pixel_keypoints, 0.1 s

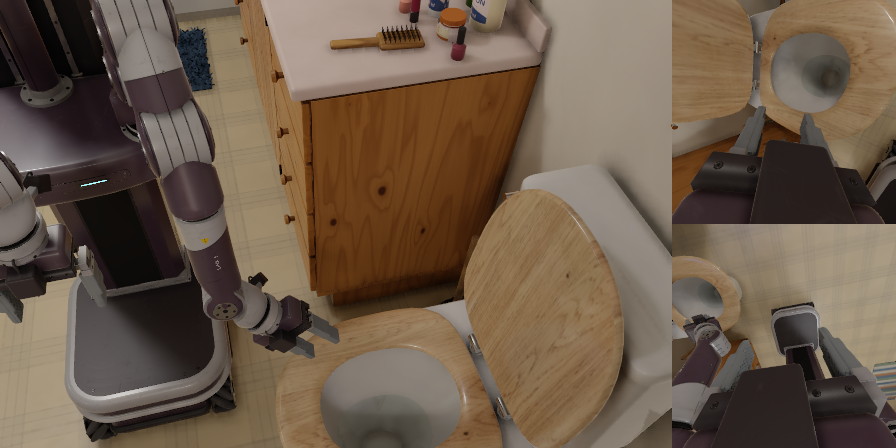R -361 101 766, -1 64 77, -97 18 -16, 94. L -28 214 1066, 67 45 59, -73 53 43, 51. Camera 1604, 1 -64 -77

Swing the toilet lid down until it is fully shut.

R186530500268601500177627500 L454615475488666478519635476
